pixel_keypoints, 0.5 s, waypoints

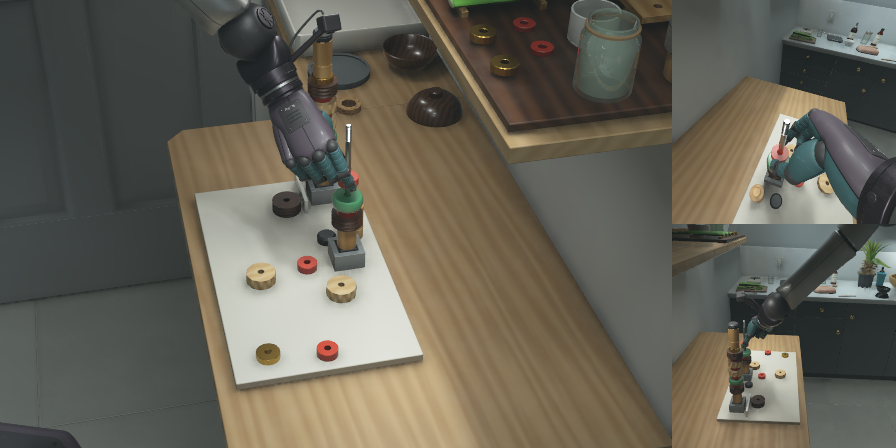R 14 -66 1533, 47 63 62, 21 61 -77, 14, tips 16 25 124, 15 64 126, 7 44 65, -10 42 57, -21 41 52. Base. Camera 1061, 1 -79 -62

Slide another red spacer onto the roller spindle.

R467357509508440505511452512t501508499i501492498m500500500r500500500l500500500
